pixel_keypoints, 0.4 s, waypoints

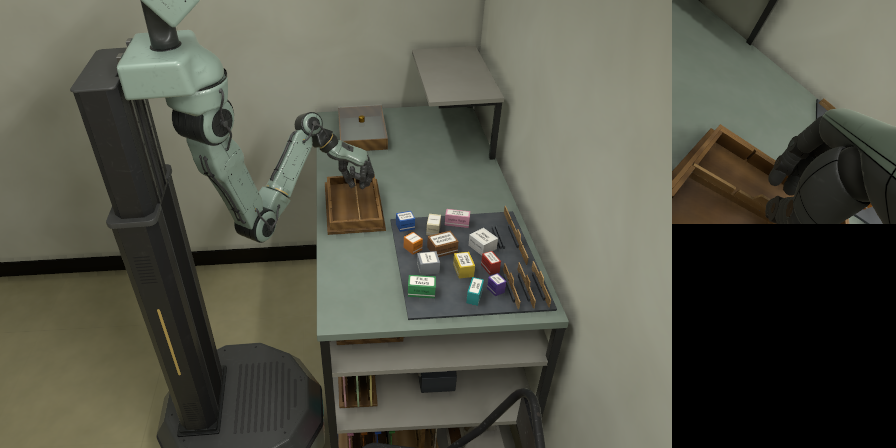R 68 -135 1967, 13 81 57, 99 -7 -11, 13, tips 19 40 149, 31 71 150, 8 73 150, -14 50 70. Base. Camera 1178, -5 -79 -61

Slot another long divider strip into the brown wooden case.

R562393467559447461572445460t500498500i500503500m500501500r501498509 B500500500
